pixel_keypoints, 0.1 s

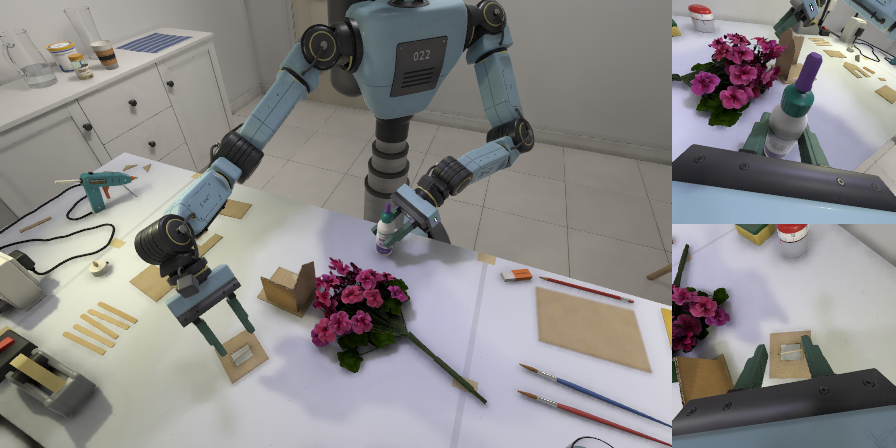R -181 203 598, 50 85 19, -70 52 -48, 48. L 107 27 764, -76 65 0, -52 -59 62, 37. Camera 616, -3 -71 -70

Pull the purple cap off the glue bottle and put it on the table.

R367567490417636483393664497 L590458480543500478557521482
